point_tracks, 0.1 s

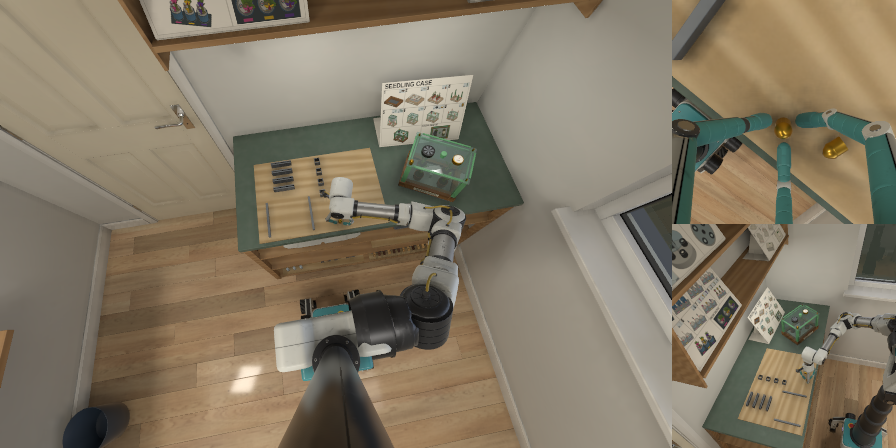R 20 -15 1225, 0 36 93, 91 -38 14, 29, tips 0 -21 199, 18 10 199, -18 11 199. Base. Camera 1162, 0 -36 -93
0: (339.8, 209.0, 1.113)
1: (334.6, 221.7, 1.221)
2: (344.3, 217.6, 1.228)
3: (0.000, -0.021, 0.199)
4: (0.018, 0.010, 0.199)
5: (-0.018, 0.011, 0.199)
base: (0.000, 0.000, 0.000)

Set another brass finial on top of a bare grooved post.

0: (339.7, 209.0, 1.113)
1: (334.9, 221.5, 1.222)
2: (343.8, 217.8, 1.228)
3: (0.000, -0.016, 0.199)
4: (0.012, 0.007, 0.197)
5: (-0.012, 0.007, 0.197)
